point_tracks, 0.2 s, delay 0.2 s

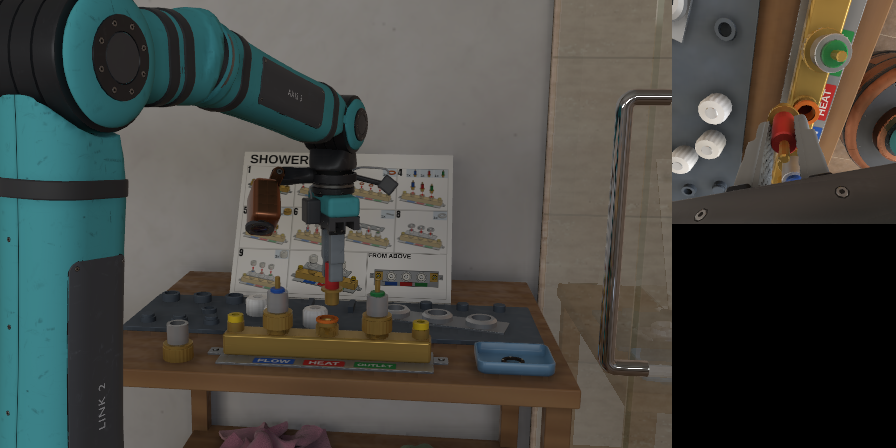R -5 72 1202, -1 98 19, 31 18 -93, 21. Camera 421, 1 -98 -19
0: (332.1, 192.1, 1.179)
1: (327.5, 267.0, 1.221)
2: (335.7, 273.4, 1.183)

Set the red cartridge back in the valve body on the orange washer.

0: (326.6, 199.9, 1.153)
1: (322.2, 276.8, 1.192)
2: (330.1, 282.6, 1.159)
